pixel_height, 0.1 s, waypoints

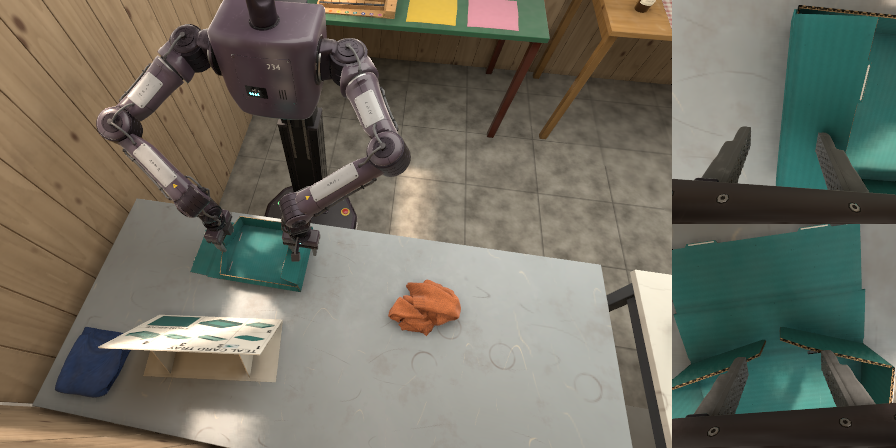R -418 1161 569, 0 100 1, 22 -1 98, 69. L -137 1127 507, 0 100 0, -99 0 17, 61. Base. Camera 1231, -2 88 47, 100 3 0

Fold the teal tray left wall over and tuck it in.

R227239064500499499503 L302250096500500500501 B500500500
